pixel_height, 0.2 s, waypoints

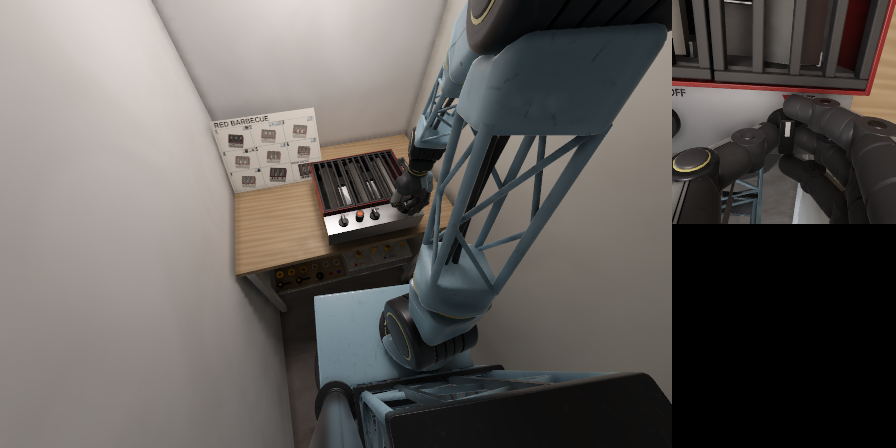R 259 659 501, 7 100 2, 96 -8 27, 9, tips 0 -16 175, 30 8 176, 0 17 178, -30 6 175. Base. Camera 794, 0 84 54, 100 0 0

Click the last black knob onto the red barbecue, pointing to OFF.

R405205135500500500491t500512495i500500500m500489497r500500500 B500500500
